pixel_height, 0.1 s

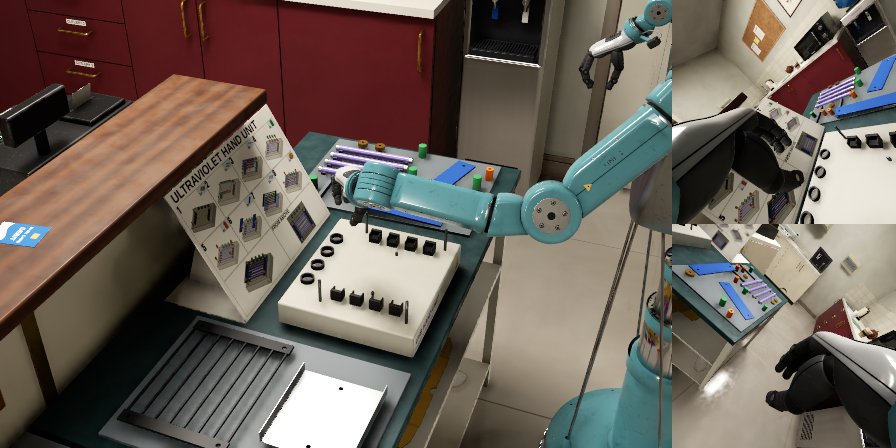R 636 857 1873, 0 100 0, -93 0 37, 29, tips 15 24 124, 24 69 125, 6 69 125. L 7 857 1319, -13 94 32, 36 35 -87, 40, tips 15 -19 124, 24 -74 125, 6 -74 126. Base. Camera 1070, -1 56 83, 100 2 0

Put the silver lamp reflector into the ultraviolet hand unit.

R598082212500500500501t500499500i500500500m500500500 L347208213500500500501t500500500i500500500m501500499 B511495527
